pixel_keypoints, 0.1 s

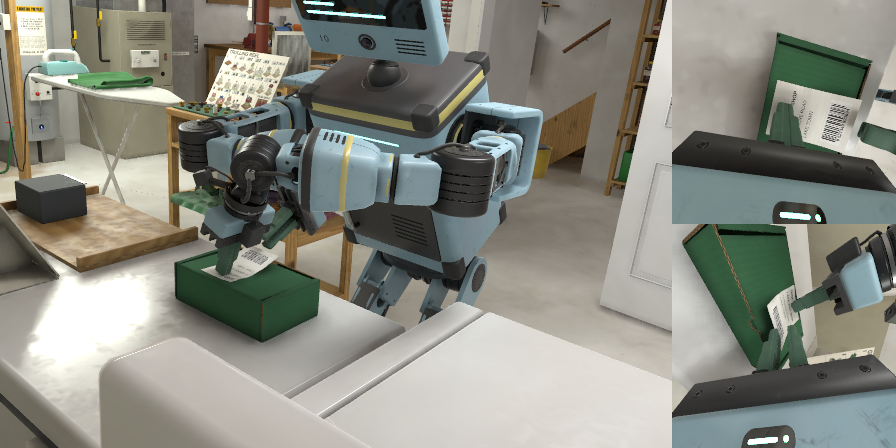R -122 25 1150, -61 65 -45, -27 -70 -66, 12. L -189 71 1079, -33 79 52, 62 -23 75, 0. Base. Camera 517, 7 -94 -33

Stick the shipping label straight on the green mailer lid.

R464435512429508518422492517 L406481502393562503383569500
